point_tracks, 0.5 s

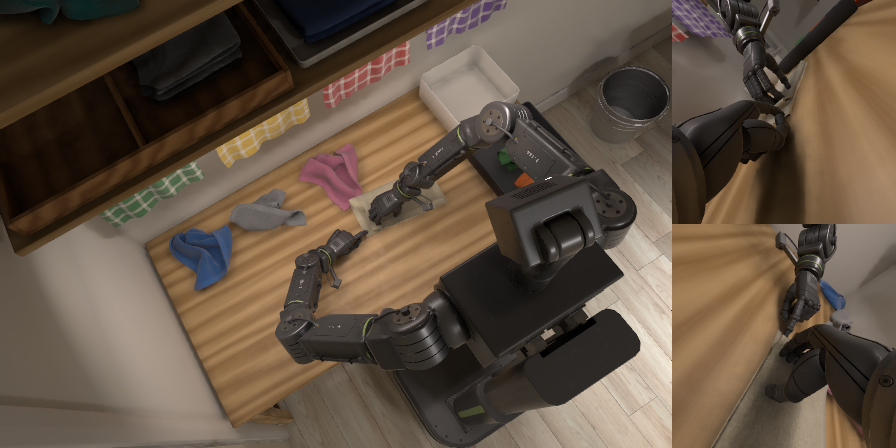R 151 -17 1575, 8 37 92, -92 37 -7, 42, tips 13 12 104, 18 67 105, 3 67 105, -11 66 102, -23 67 92. L 50 62 1587, 34 6 94, -57 81 15, 0, tips 28 -66 79, 24 -94 101, 4 -33 54, -9 -31 49, -19 -31 46. Base. Camera 2288, -10 -36 -93
0: (386.6, 200.4, 1.464)
1: (395.8, 213.2, 1.577)
2: (376.5, 221.0, 1.572)
3: (0.013, 0.012, 0.104)
4: (0.018, 0.067, 0.105)
5: (0.003, 0.067, 0.105)
6: (-0.011, 0.066, 0.102)
7: (-0.023, 0.067, 0.092)
10: (338.4, 242.6, 1.475)
11: (349.9, 246.4, 1.589)
12: (353.8, 241.0, 1.586)
13: (0.028, -0.066, 0.079)
14: (0.024, -0.094, 0.101)
15: (0.004, -0.033, 0.054)
16: (-0.009, -0.031, 0.049)
17: (-0.019, -0.031, 0.046)
base: (0.000, 0.000, 0.000)

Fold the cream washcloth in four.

0: (389.2, 199.3, 1.465)
1: (391.7, 214.8, 1.576)
2: (385.5, 217.3, 1.575)
3: (0.015, 0.049, 0.094)
4: (0.017, 0.043, 0.101)
5: (0.004, 0.050, 0.103)
6: (-0.011, 0.054, 0.102)
7: (-0.023, 0.055, 0.092)
10: (338.4, 242.5, 1.475)
11: (349.8, 246.4, 1.590)
12: (353.7, 241.0, 1.587)
14: (0.024, -0.090, 0.103)
17: (-0.018, -0.032, 0.046)
